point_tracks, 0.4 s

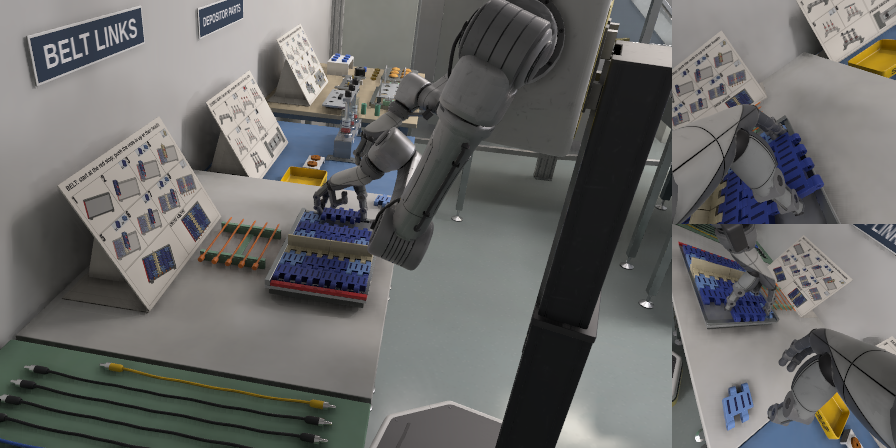R 114 -169 1592, -6 88 48, -91 15 -39, 61, tips 12 12 134, 26 89 136, 7 89 135, -11 43 71. L 16 -32 1440, -7 84 54, 98 16 -11, 96, tips 9 6 134, 26 -107 136, 7 -105 135, -11 -47 60. Base. Camera 729, 6 -87 -48
0: (379.4, 122.9, 1.534)
1: (387.6, 161.9, 1.608)
2: (362.6, 165.0, 1.576)
3: (0.012, 0.012, 0.134)
4: (0.026, 0.089, 0.136)
5: (0.007, 0.089, 0.135)
6: (-0.011, 0.043, 0.071)
10: (345.0, 169.0, 1.375)
11: (363.4, 213.9, 1.434)
12: (319.1, 206.9, 1.447)
13: (0.009, 0.006, 0.134)
14: (0.026, -0.107, 0.136)
15: (0.007, -0.105, 0.135)
16: (-0.011, -0.047, 0.060)
base: (0.000, 0.000, 0.000)

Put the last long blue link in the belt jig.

0: (379.5, 122.9, 1.534)
1: (387.8, 161.9, 1.608)
2: (362.6, 165.0, 1.576)
6: (-0.011, 0.044, 0.070)
10: (343.9, 171.5, 1.363)
11: (359.6, 216.3, 1.422)
12: (320.7, 210.1, 1.434)
13: (0.004, -0.004, 0.134)
14: (0.025, -0.105, 0.137)
15: (0.007, -0.098, 0.135)
